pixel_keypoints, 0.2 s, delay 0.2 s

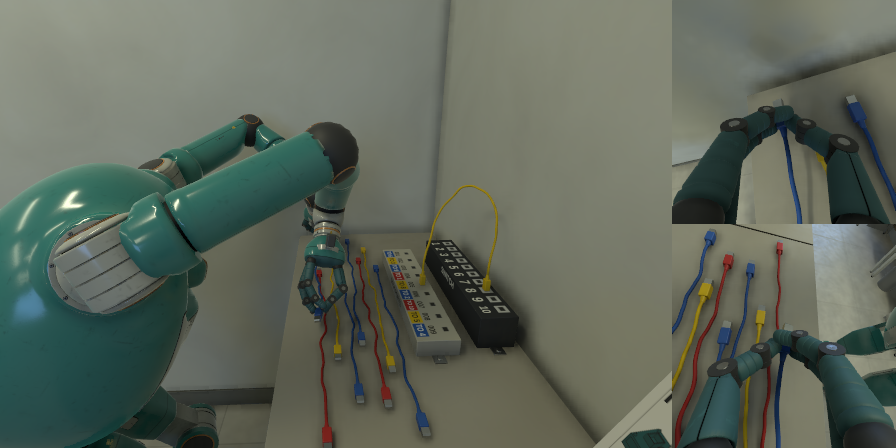R -32 166 759, -7 90 -44, -97 -17 -18, 0, tips 0 -11 144, 12 -3 142, -12 13 147. L -57 16 1227, -2 40 92, 95 29 -10, 0, tips 0 9 144, 12 2 142, -12 -14 147. Base. Camera 479, -1 -94 -33

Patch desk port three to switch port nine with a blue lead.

R506515457508601483499600488t500511495i500498499m500483492 L491472487495504481488503480t500491496i500501499m500518492 B500500500
